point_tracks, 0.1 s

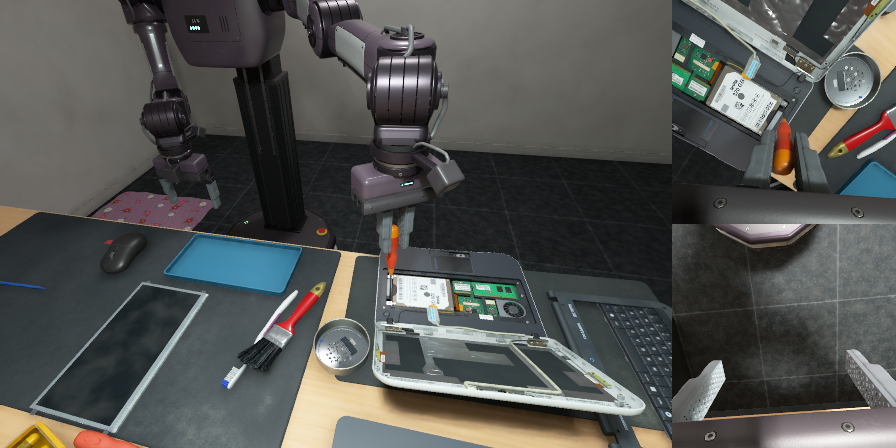R -353 -59 828, 4 78 63, 97 11 -20, 110. L 84 25 481, 5 81 59, -95 22 -22, 17. Camera 1227, -4 -78 -63
0: (177.4, 155.7, 0.753)
1: (170.8, 196.7, 0.841)
2: (217.0, 201.9, 0.815)
10: (397.6, 164.4, 0.410)
11: (381.1, 243.0, 0.476)
12: (404.4, 237.0, 0.485)

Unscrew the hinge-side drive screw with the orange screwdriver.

10: (397.7, 165.1, 0.410)
11: (388.3, 243.9, 0.475)
12: (396.9, 237.3, 0.486)
